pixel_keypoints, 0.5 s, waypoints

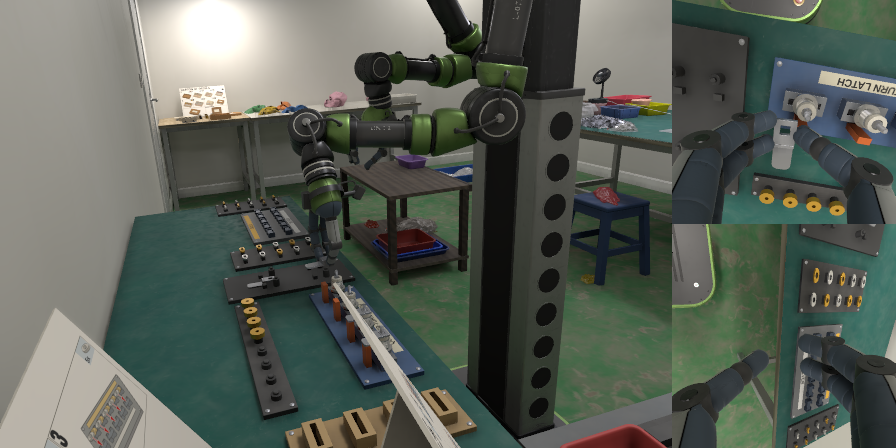R 68 -165 1311, -37 93 7, -81 -28 -52, 26, tips 0 -22 145, 12 21 147, -12 21 147. L -17 59 972, 5 93 36, 37 32 -87, 14, tips 0 17 145, 12 -14 147, -12 -15 147. Base. Camera 450, -6 -95 -31

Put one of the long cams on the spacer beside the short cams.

R542340500530408498519401501i500500500m500500500 L506484409511582418507575407t500489496i500508497m500509497 B500500500
